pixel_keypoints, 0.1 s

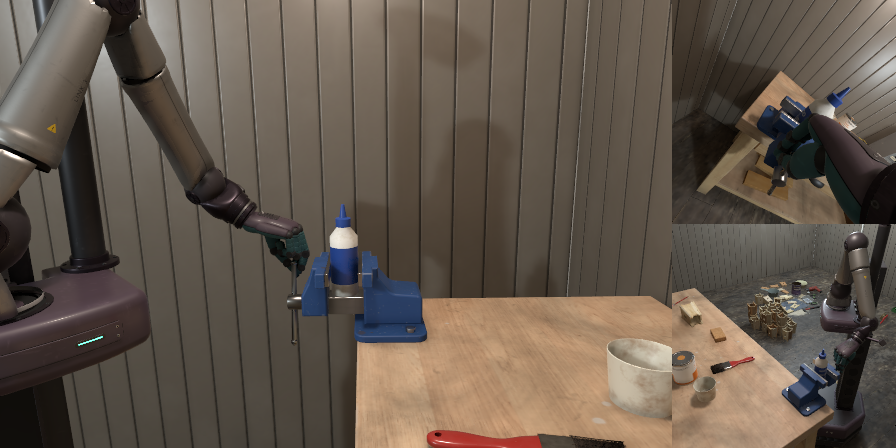R -81 89 956, 27 94 20, 96 -26 -11, 0, tips 15 46 122, 22 51 126, 6 49 125, -10 42 58, -22 41 53. Camera 393, -3 -98 -22

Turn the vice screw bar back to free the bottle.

R437475464451566465460563465t504526485i497482491m498487490r500500499l500501498
